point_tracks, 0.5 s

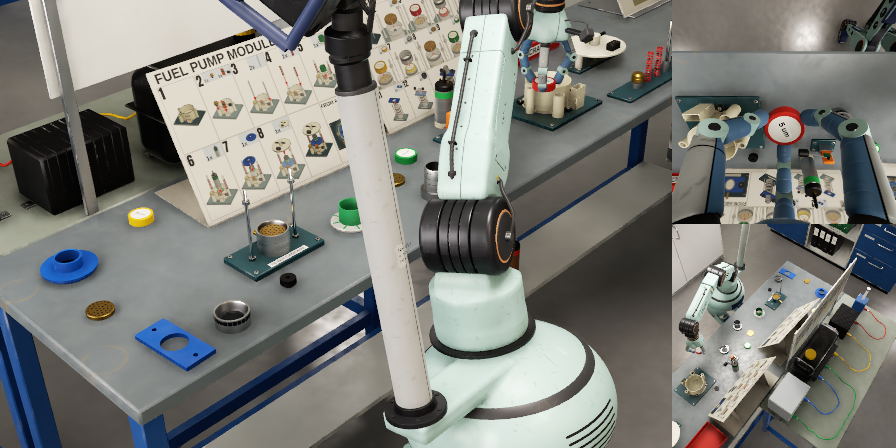R 422 -292 1947, 5 85 52, -97 17 -18, 42, tips 0 -28 146, 25 15 146, -25 14 146. Base. Camera 910, -5 -86 -51
0: (547.1, 21.6, 1.885)
1: (557.6, 76.4, 1.953)
2: (529.2, 80.8, 1.941)
3: (0.000, -0.028, 0.146)
4: (0.025, 0.015, 0.146)
5: (-0.025, 0.014, 0.146)
base: (0.000, 0.000, 0.000)

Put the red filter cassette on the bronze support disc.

0: (513.3, 1.1, 1.805)
1: (521.9, 59.7, 1.871)
2: (499.1, 63.0, 1.862)
3: (0.000, -0.020, 0.144)
4: (0.014, 0.008, 0.143)
5: (-0.015, 0.009, 0.143)
